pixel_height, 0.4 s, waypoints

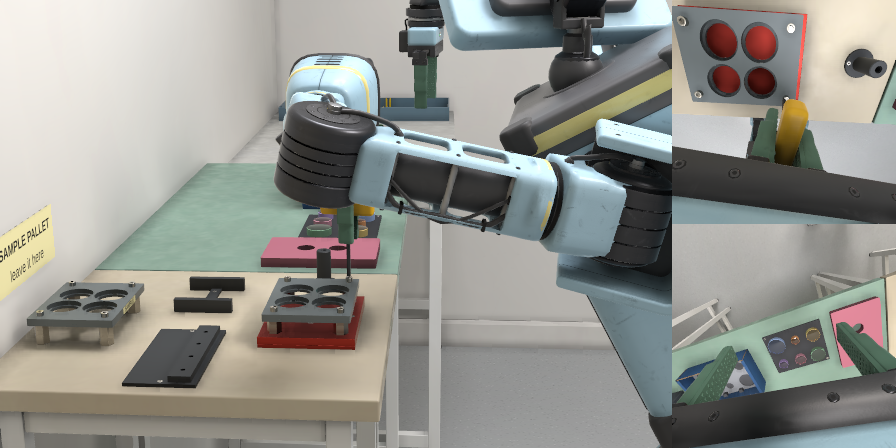R 152 265 1807, 0 100 0, -22 0 -98, 110. L 11 394 1396, 0 100 0, 27 0 96, 15. Base. Camera 511, 0 26 96, 100 2 0

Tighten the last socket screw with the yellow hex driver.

R425095247500500500500 L348230119499390499485 B500500500
